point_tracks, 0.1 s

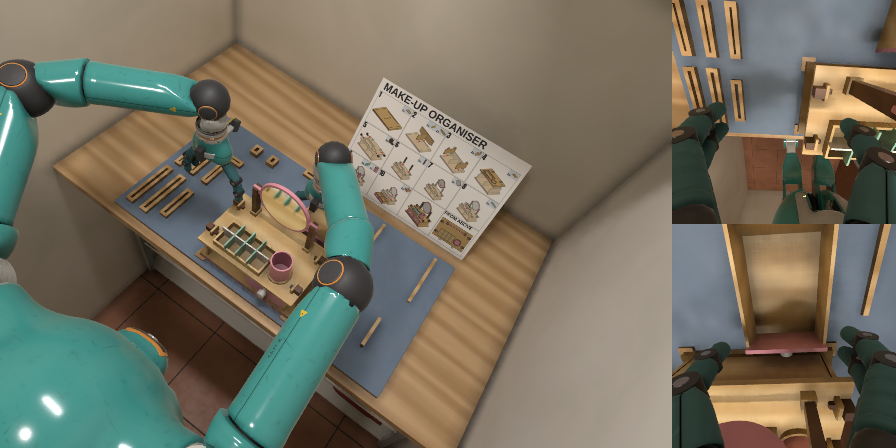R -47 -5 1096, -18 52 84, 82 55 -16, 114, tips 0 -66 145, 12 65 147, -12 65 147. L -270 -99 1022, -18 53 83, 82 55 -17, 118, tips 0 68 145, 12 -67 147, -12 -67 147. Base. Camera 1020, 17 -52 -84
0: (323.4, 192.2, 0.995)
1: (292.8, 205.8, 1.107)
2: (338.5, 236.7, 1.085)
3: (0.000, -0.066, 0.145)
4: (0.012, 0.065, 0.147)
5: (-0.012, 0.065, 0.147)
10: (211.6, 142.0, 0.923)
11: (238.0, 195.3, 1.010)
12: (189.9, 162.1, 1.034)
13: (0.000, 0.068, 0.145)
14: (0.012, -0.067, 0.147)
15: (-0.012, -0.067, 0.147)
base: (0.000, 0.000, 0.000)

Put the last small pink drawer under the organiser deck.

0: (323.5, 192.1, 0.995)
1: (292.9, 205.8, 1.107)
2: (338.6, 236.7, 1.085)
10: (213.3, 120.0, 0.947)
11: (239.0, 173.7, 1.035)
12: (192.0, 141.6, 1.058)
13: (0.000, 0.069, 0.145)
